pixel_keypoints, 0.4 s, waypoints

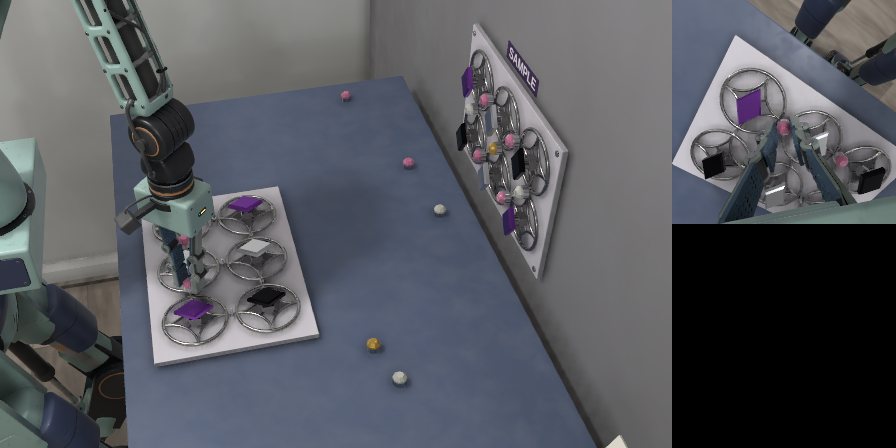R -229 81 1337, 1 74 67, -88 -31 36, 20. Base. Camera 1010, -1 -74 -67

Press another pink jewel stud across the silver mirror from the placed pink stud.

R343495503361586505345576502 B500500500
